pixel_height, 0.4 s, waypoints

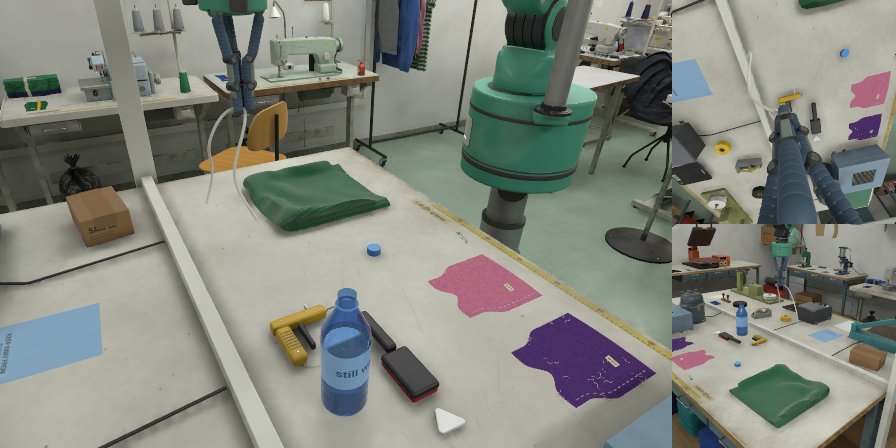R -151 207 741, 0 100 1, 51 0 86, 6. Camera 595, 1 51 86, 100 -1 0

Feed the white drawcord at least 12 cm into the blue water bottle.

R270103408500500500494
